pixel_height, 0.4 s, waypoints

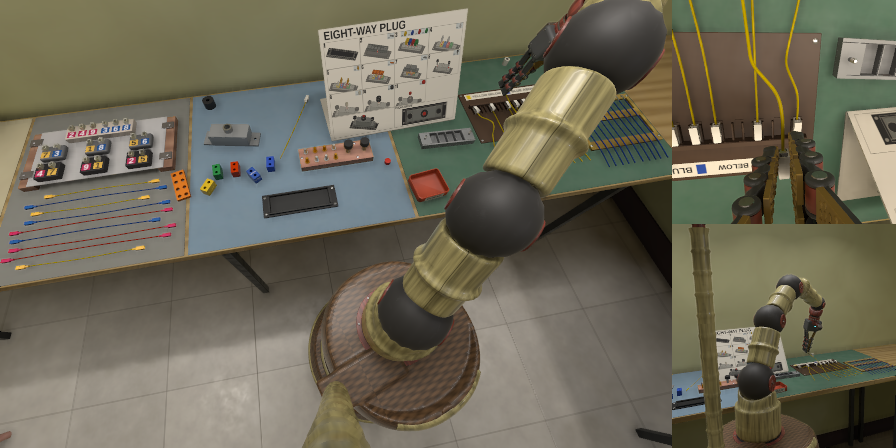R 499 608 724, -18 96 20, -96 -13 -23, 9. Base. Camera 737, 0 91 42, 100 0 0

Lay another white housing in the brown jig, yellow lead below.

R493100058500503499498 B500500500
